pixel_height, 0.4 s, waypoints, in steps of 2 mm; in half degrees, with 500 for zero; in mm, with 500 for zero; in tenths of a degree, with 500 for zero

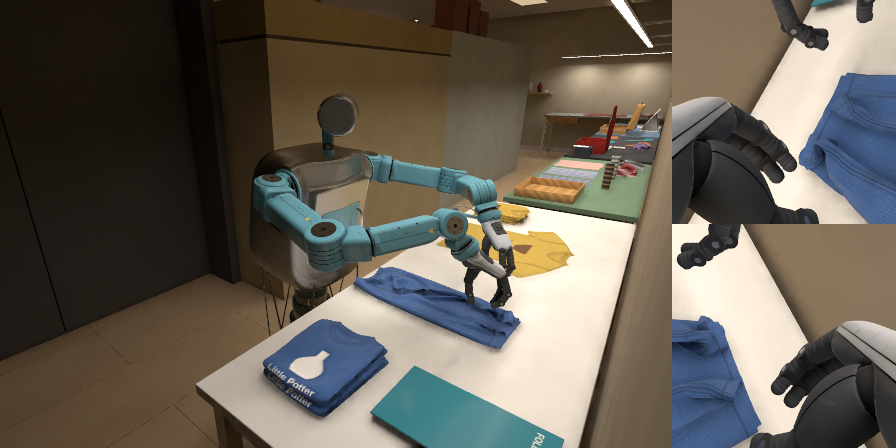R 350 497 818, -3 100 0, 99 3 -16, 35, tips 15 22 124, 21 72 125, 4 72 125. L 436 497 977, -1 100 3, -36 -3 93, 35, tips 15 -22 124, 21 -72 125, 4 -72 125. Base. Camera 1413, 0 34 94, 100 1 0

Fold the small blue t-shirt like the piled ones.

R494324427499510497501t500500500i500501500m500500500 L510303427497490498499t500500500i500500500m500500500 B500500500
